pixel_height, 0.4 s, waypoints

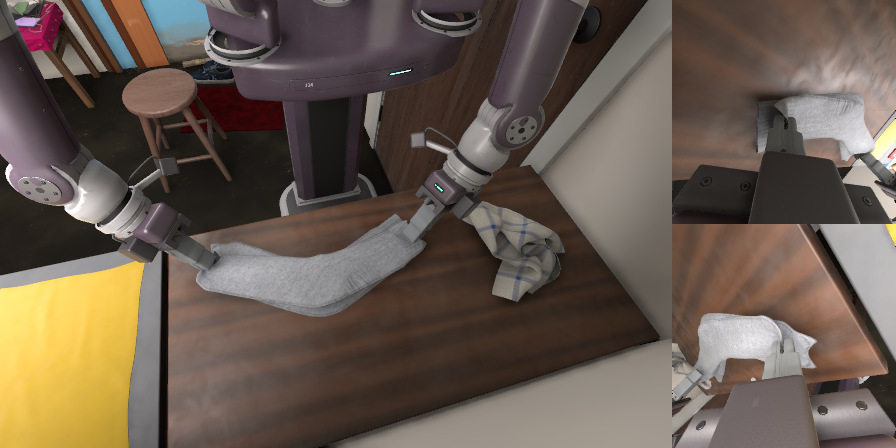R -209 479 213, 49 86 -12, -84 51 21, 2. L 145 480 270, -40 87 -29, -70 -50 -50, 3. Base. Camera 643, 1 86 51, 100 -2 0

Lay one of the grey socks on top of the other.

R205250150499500497498 L408223149499501503498
